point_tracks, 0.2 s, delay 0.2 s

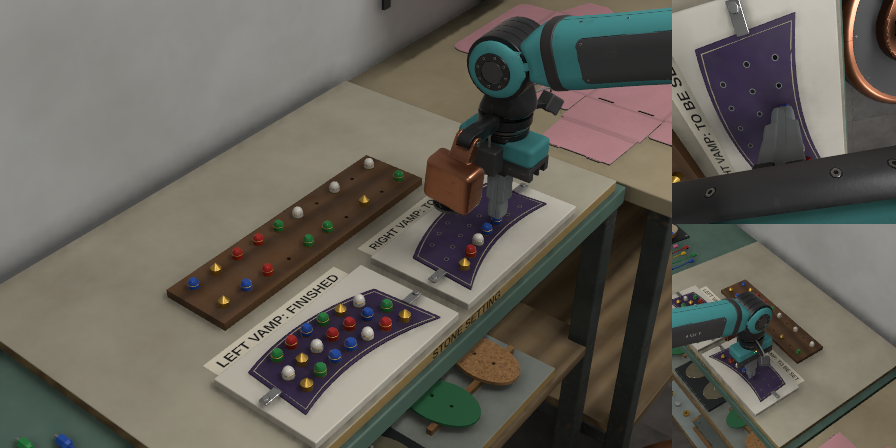R 219 -23 1365, 3 81 59, 77 36 -53, 0. Camera 1648, -3 -81 -59
0: (503.2, 130.0, 1.295)
1: (490.5, 203.7, 1.371)
2: (503.1, 208.9, 1.360)

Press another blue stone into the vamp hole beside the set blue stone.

0: (503.3, 128.1, 1.294)
1: (490.7, 202.2, 1.370)
2: (503.3, 207.3, 1.359)
